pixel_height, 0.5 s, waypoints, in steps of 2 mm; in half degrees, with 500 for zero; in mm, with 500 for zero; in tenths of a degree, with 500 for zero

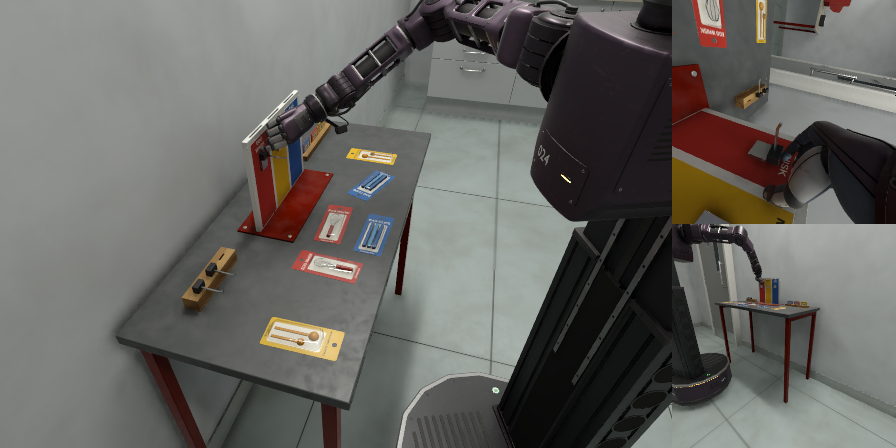R -157 469 883, -81 53 24, -29 -1 -96, 23, tips 13 15 105, 11 63 105, 5 37 62, -8 34 55, -18 33 50. Base. Camera 1459, -1 62 78, 100 1 0

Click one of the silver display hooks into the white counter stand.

R270151485501500498501t500500500i503501500m500500500r500500499l500500500 B500500500
